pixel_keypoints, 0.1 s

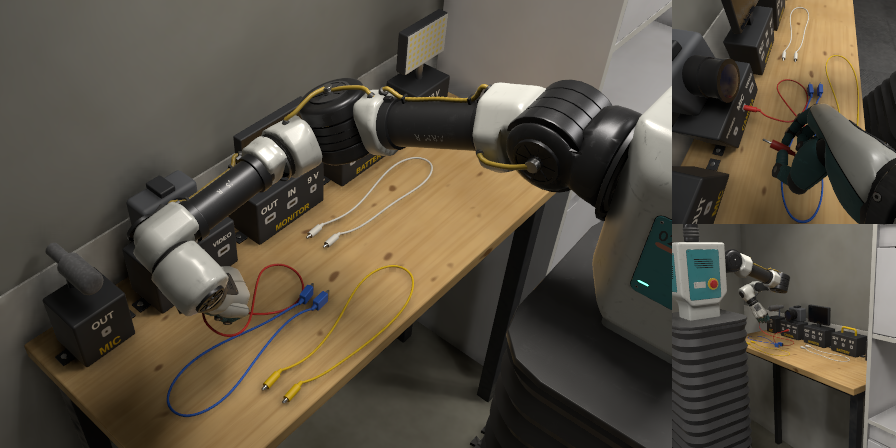R -207 122 1191, -51 45 73, 74 -21 64, 2, tips 18 33 106, 19 55 108, 7 45 63, -10 43 56, -22 42 50. Base. Camera 1018, 1 -72 -69

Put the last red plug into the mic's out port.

R395571500357621501367617499t500502498i501493496m500499501r500500500l501499500 B503493540
